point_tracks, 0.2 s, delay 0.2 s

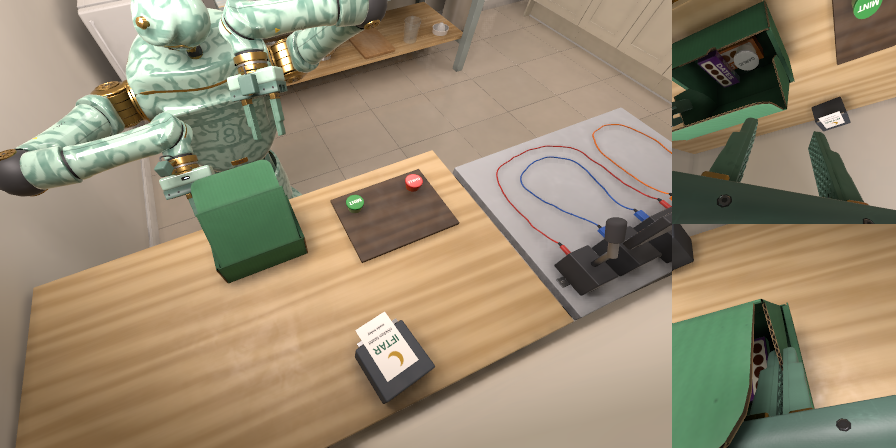R -307 -6 741, 30 93 20, -93 33 -15, 2. L -148 -202 689, 18 93 33, 94 -7 -33, 50. Base. Camera 752, -3 -54 -84
0: (185.0, 171.4, 0.717)
1: (209.5, 219.0, 0.742)
2: (200.3, 222.1, 0.739)
10: (253.2, 71.6, 0.650)
11: (281.8, 128.3, 0.678)
12: (254.0, 133.5, 0.700)
base: (0.000, 0.000, 0.000)

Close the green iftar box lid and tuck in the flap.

0: (185.5, 173.1, 0.717)
1: (209.7, 220.6, 0.745)
2: (201.3, 223.4, 0.742)
10: (229.5, 84.3, 0.601)
11: (256.2, 147.3, 0.632)
12: (237.9, 145.5, 0.678)
